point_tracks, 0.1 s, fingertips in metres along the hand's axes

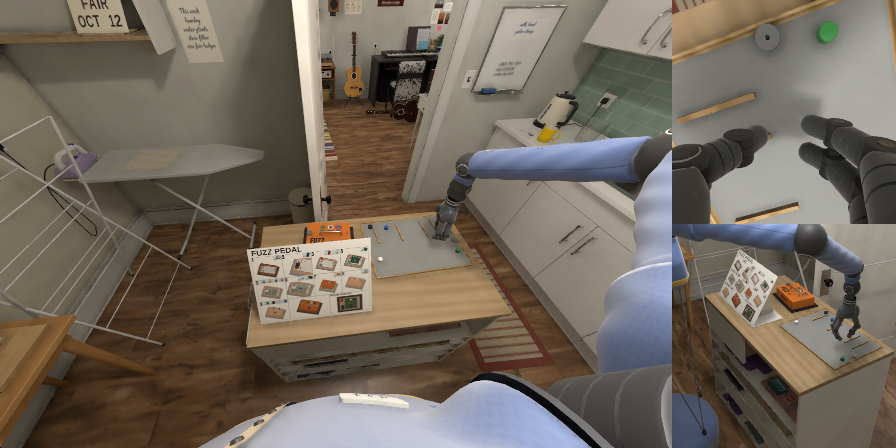R 477 36 1049, 0 69 73, -23 71 -67, 31, tips 0 -27 177, 15 26 178, -15 26 178. Base. Camera 866, -1 -68 -73
0: (446.0, 212.2, 0.962)
1: (436.3, 226.8, 1.066)
2: (437.1, 234.7, 1.033)
3 thumb: (0.000, -0.027, 0.177)
4 index: (0.015, 0.026, 0.178)
5 middle: (-0.015, 0.026, 0.178)
base: (0.000, 0.000, 0.000)

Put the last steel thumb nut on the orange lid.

0: (457.2, 213.4, 0.966)
1: (446.2, 227.6, 1.071)
2: (448.1, 235.7, 1.037)
5 middle: (-0.015, 0.027, 0.178)
